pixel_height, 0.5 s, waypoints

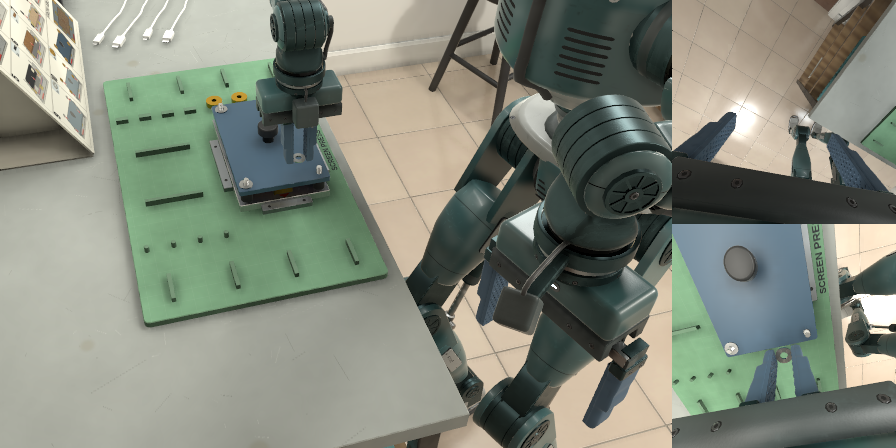R -29 741 908, -1 100 0, 96 1 29, 18. L 184 523 389, 0 100 0, -58 0 81, 110. Base. Camera 842, 2 70 72, 100 -3 0

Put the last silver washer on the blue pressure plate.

R318145100500500499482 L540356319
